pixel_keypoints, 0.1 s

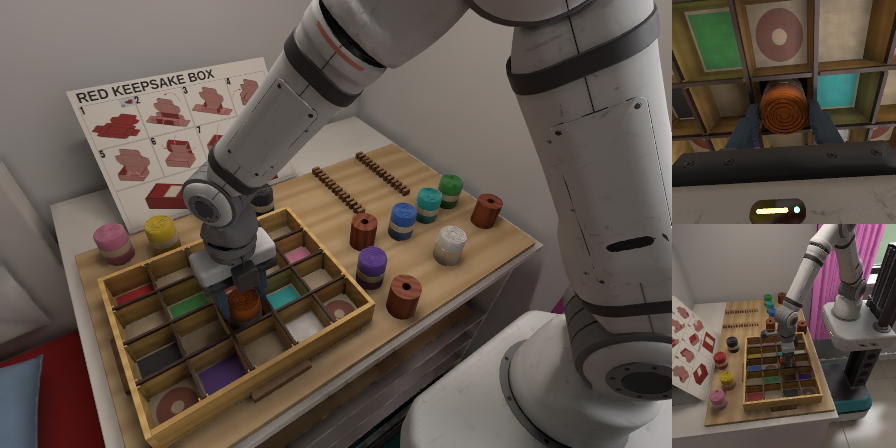R -150 123 599, -5 73 68, 82 -36 45, 52. Base. Camera 593, 5 -73 -68

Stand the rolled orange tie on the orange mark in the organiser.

R397535499380631491432593506 B500500500
